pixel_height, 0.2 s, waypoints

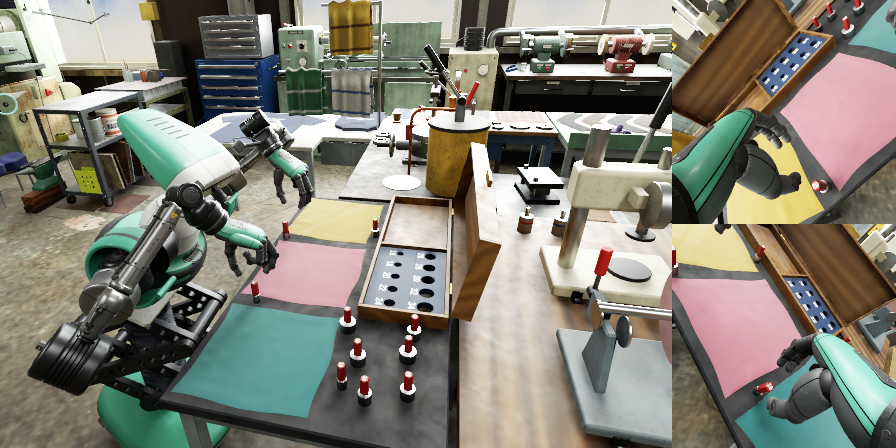R -200 515 766, 0 100 0, 96 0 28, 43, tips 15 18 124, 24 76 126, 6 76 125, -10 40 66, -21 39 60. L -133 481 1032, 0 100 0, -90 0 44, 42, tips 15 -18 124, 24 -75 126, 6 -75 125, -10 -41 67, -21 -39 60. Base. Camera 606, -2 47 88, 100 3 0

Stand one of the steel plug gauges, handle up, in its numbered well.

R252270083500500500498t500500500i500498500m500498500r500500500l500500500 L289202117500514501497t500499500i500503500m500502500r500500500l500500500
